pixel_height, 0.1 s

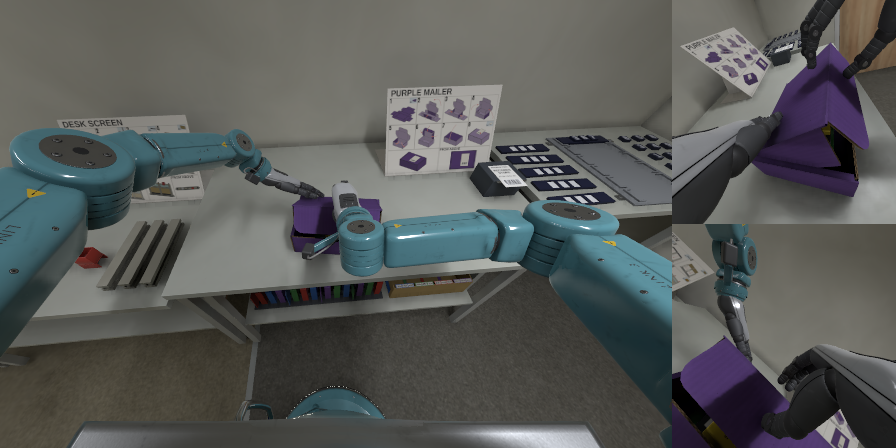R 11 395 378, -3 86 50, -6 -51 86, 44, tips 15 17 124, 21 76 125, 4 77 125. L -125 475 445, 7 94 -34, -79 -15 -59, 31, tips 55 -103 76, 27 -144 95, 4 -154 101. Base. Head 0 50. Camera 558, 0 77 64, 100 0 0

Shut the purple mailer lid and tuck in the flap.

R339212145503500500499t500500500i500500500m500500500 L292212082499501501498t501500499i499503504m500501501 B500500500 E501500
